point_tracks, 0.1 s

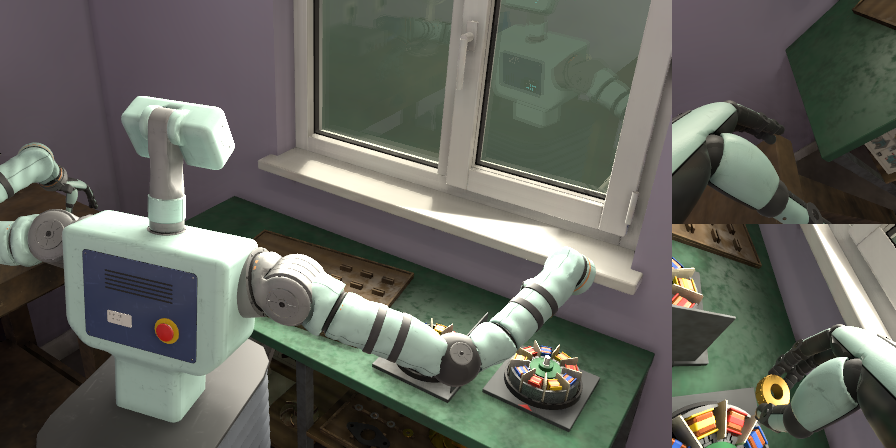R 406 193 1437, -2 87 50, -12 -49 86, 22, tips 13 22 104, 21 56 105, 5 56 105. L -633 -26 1696, -2 87 49, -34 45 -82, 81, tips 13 10 103, 18 -89 104, 3 -90 105. Base. Camera 1782, 1 -87 -49
0: (537.4, 266.9, 1.377)
1: (531.8, 320.7, 1.418)
2: (524.6, 308.5, 1.455)
3: (0.013, 0.022, 0.104)
4: (0.021, 0.056, 0.105)
5: (0.005, 0.056, 0.105)
10: (71.6, 168.3, 1.637)
11: (66.4, 221.5, 1.654)
12: (92.8, 203.7, 1.737)
13: (0.013, 0.010, 0.103)
14: (0.018, -0.089, 0.104)
15: (0.003, -0.090, 0.105)
base: (0.000, 0.000, 0.000)

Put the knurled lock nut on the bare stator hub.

0: (553.2, 284.8, 1.364)
1: (546.0, 336.7, 1.410)
2: (541.4, 328.5, 1.434)
3: (0.014, 0.036, 0.100)
4: (0.019, 0.049, 0.103)
5: (0.005, 0.049, 0.102)
10: (71.8, 168.2, 1.637)
11: (66.6, 221.4, 1.654)
12: (92.9, 203.7, 1.737)
